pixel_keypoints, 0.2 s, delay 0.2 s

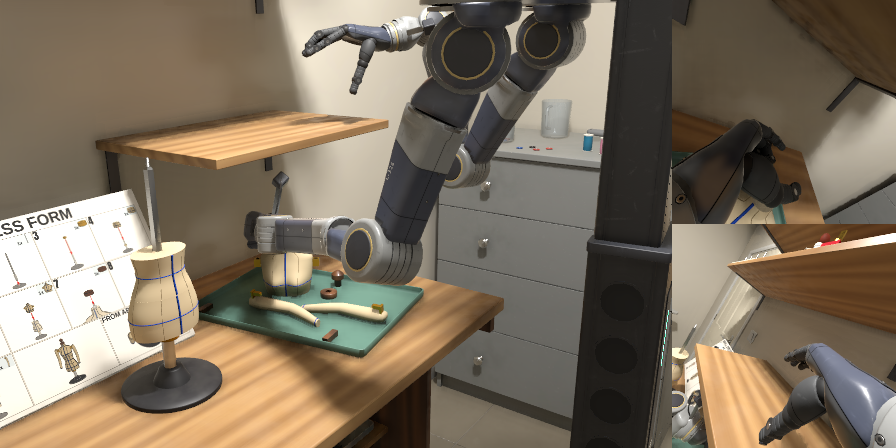R -7 -310 1312, -59 80 -3, -76 -57 -31, 96, tips 15 -12 123, 21 106 124, 4 106 125, -13 107 122, -28 104 102. L -120 1 1415, 43 6 90, 89 13 -43, 35, tips 15 -13 124, 15 -81 125, 6 -44 74, -10 -40 66, -21 -39 59. Base. Camera 560, -3 -95 -30

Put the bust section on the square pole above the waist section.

R530199499 L418504461456510468436506464t500499500i500501500m500501500l500499500
